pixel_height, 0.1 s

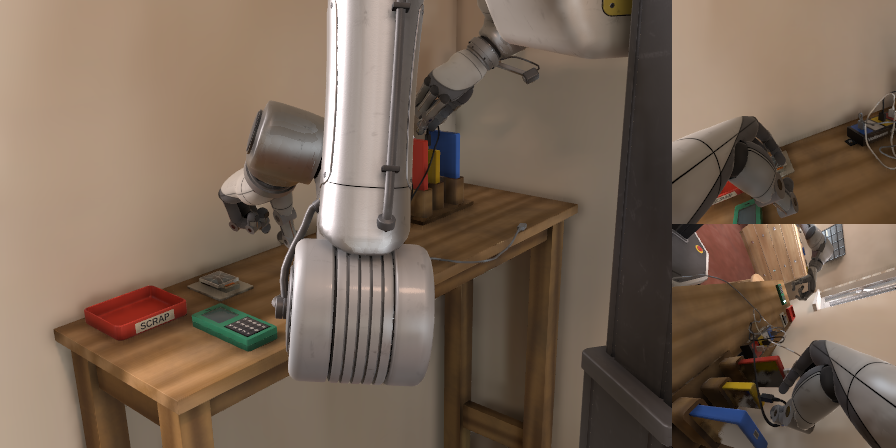R 157 288 1418, -45 81 38, -66 -1 -75, 10, tips 15 31 134, 17 67 135, 7 47 80, -11 44 71. L -96 343 996, 15 91 38, 72 16 -68, 10, tips 17 -32 122, 18 -70 124, 7 -47 80, -11 -43 71. Base. Camera 449, -1 31 95, 100 4 0

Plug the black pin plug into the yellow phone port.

R428129154500500499495t500502500i500499500m500499500r500499500 L273234106500500500499t500501500i500500500m500500500r500500500 B500500500
